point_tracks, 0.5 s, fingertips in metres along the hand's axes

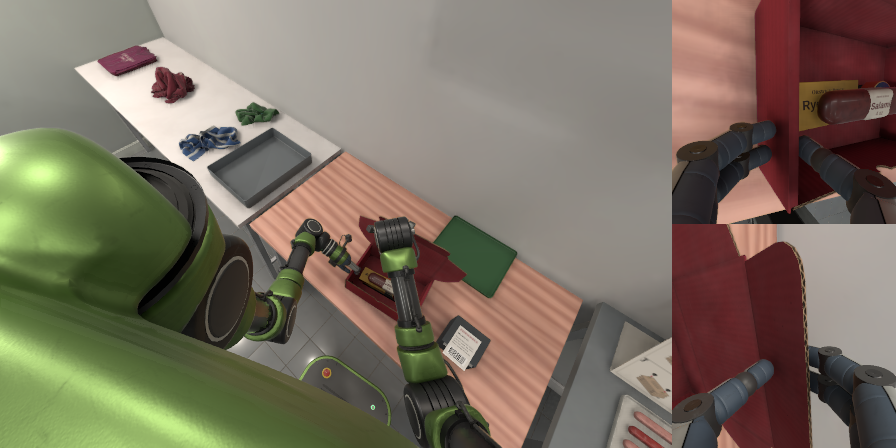R 210 23 811, 47 -27 84, 31 -84 -44, 18, tips 0 -17 146, 12 18 147, -12 17 147. L 63 173 994, 47 56 68, 69 25 -68, 16, tips 0 17 146, 12 -15 147, -12 -17 146. Base. Camera 1004, 0 -55 -84
0: (392.1, 243.7, 0.710)
1: (400.7, 235.6, 0.820)
2: (406.0, 225.5, 0.803)
3 thumb: (0.000, -0.017, 0.146)
4 index: (0.012, 0.018, 0.147)
5 middle: (-0.012, 0.017, 0.147)
10: (336.8, 253.5, 0.912)
11: (355.2, 270.6, 0.982)
12: (348.1, 267.0, 1.006)
13 thumb: (0.000, 0.017, 0.146)
14 index: (0.012, -0.015, 0.147)
15 middle: (-0.012, -0.017, 0.146)
base: (0.000, 0.000, 0.000)

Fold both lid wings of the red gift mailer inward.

0: (391.2, 245.8, 0.715)
1: (401.6, 234.1, 0.819)
2: (404.4, 228.8, 0.809)
3 thumb: (0.000, -0.006, 0.146)
4 index: (0.012, 0.009, 0.147)
5 middle: (-0.012, 0.006, 0.147)
10: (336.7, 253.9, 0.913)
11: (354.3, 270.6, 0.985)
12: (348.7, 267.7, 1.005)
13 thumb: (0.000, 0.016, 0.146)
14 index: (0.012, -0.012, 0.146)
15 middle: (-0.012, -0.009, 0.147)
